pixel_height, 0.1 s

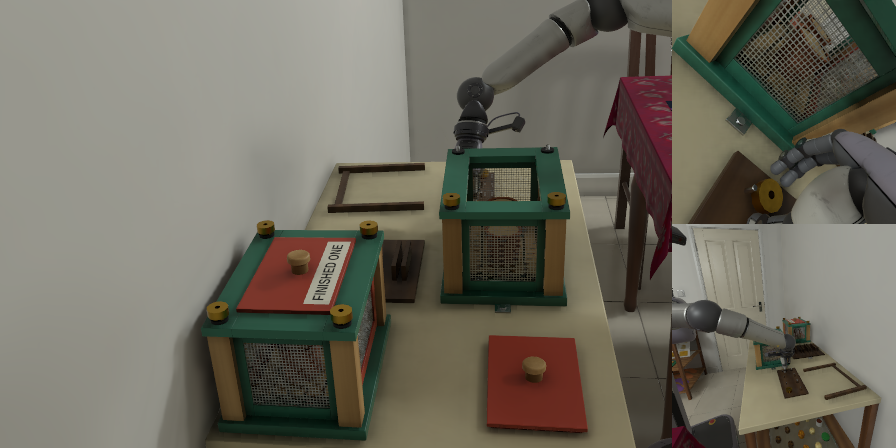R 204 635 1348, 0 100 0, -35 0 -94, 35, tips 12 15 104, 20 63 105, 5 63 105, -8 34 56. Base. Camera 661, -4 44 90, 100 9 0

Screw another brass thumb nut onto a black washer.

R471202022500500500501t500501500i500499500m500499500r500500500 B500500500
